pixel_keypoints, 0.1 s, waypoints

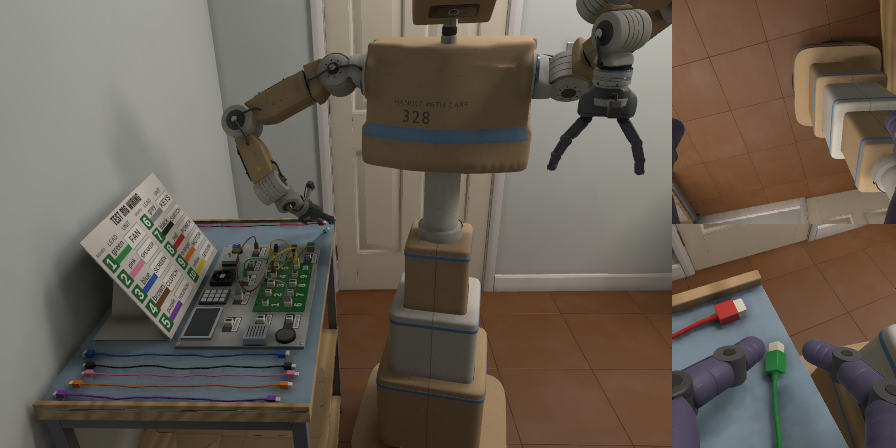R -36 -10 1647, 46 27 85, 85 14 -50, 23, tips 0 -20 146, 0 20 146. L 482 -109 965, 5 89 45, -96 -8 26, 126, tips 0 75 146, 0 -74 147. Base. Camera 772, -5 -89 -45

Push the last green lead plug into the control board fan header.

R469478502483494501492496504t500501500 L769315501715408501800414501 B500500500
